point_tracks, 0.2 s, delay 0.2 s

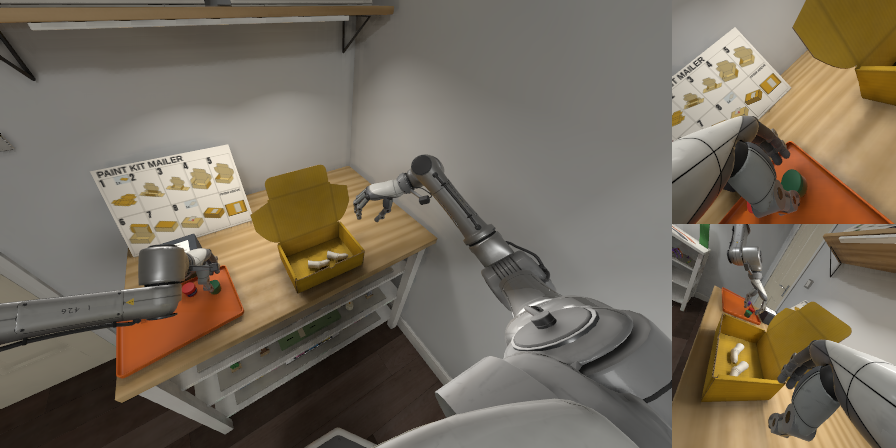R 109 -25 803, -24 70 68, -97 -24 -9, 44, tips 14 21 134, 25 81 136, 7 81 135, -11 81 131. L -365 162 710, 1 74 67, 25 65 -72, 46, tips 13 -19 134, 25 -82 135, 7 -81 136, -11 -82 131. Base. Camera 1457, 0 -74 -68
0: (381.2, 187.0, 0.721)
1: (376.8, 218.0, 0.806)
2: (358.7, 213.3, 0.800)
3: (0.014, 0.021, 0.134)
4: (0.025, 0.081, 0.136)
5: (0.007, 0.081, 0.135)
6: (-0.011, 0.081, 0.131)
10: (195.4, 250.8, 0.630)
11: (210.1, 287.3, 0.686)
12: (212.7, 269.2, 0.734)
13: (0.013, -0.019, 0.134)
14: (0.025, -0.082, 0.135)
15: (0.007, -0.081, 0.136)
16: (-0.011, -0.082, 0.131)
base: (0.000, 0.000, 0.000)

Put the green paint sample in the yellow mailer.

0: (381.1, 187.0, 0.721)
1: (376.8, 218.0, 0.806)
2: (358.6, 213.3, 0.799)
5: (0.006, 0.081, 0.135)
10: (200.5, 260.0, 0.654)
11: (214.8, 291.3, 0.718)
12: (216.3, 279.2, 0.750)
13: (0.015, -0.029, 0.134)
14: (0.025, -0.070, 0.136)
15: (0.007, -0.074, 0.135)
16: (-0.011, -0.070, 0.131)
